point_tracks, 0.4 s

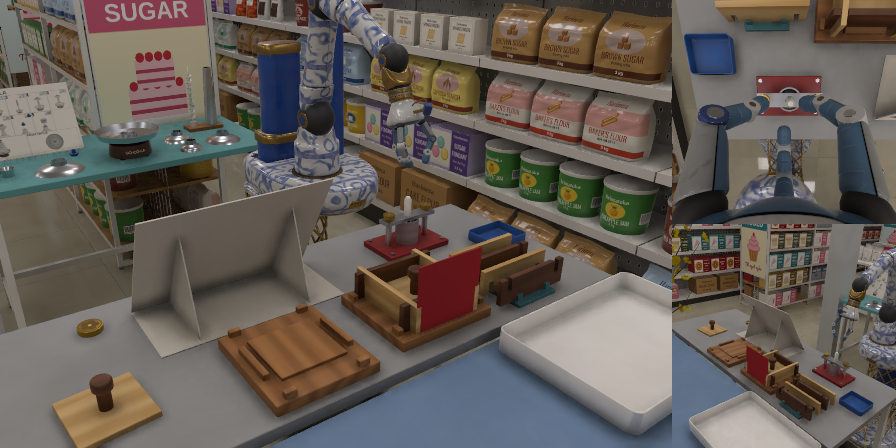R 191 -156 1503, 21 97 12, -98 21 0, 39, tips 0 -28 146, 24 14 146, -24 14 146. Base. Camera 700, -1 -91 -41
0: (403.0, 111.6, 1.489)
1: (424.2, 157.3, 1.503)
2: (400.7, 162.4, 1.503)
3: (0.000, -0.028, 0.146)
4: (0.024, 0.014, 0.146)
5: (-0.024, 0.014, 0.146)
base: (0.000, 0.000, 0.000)

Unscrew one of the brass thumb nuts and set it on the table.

0: (414.4, 123.1, 1.498)
1: (430.3, 170.0, 1.522)
2: (406.5, 171.8, 1.536)
4: (0.025, 0.014, 0.146)
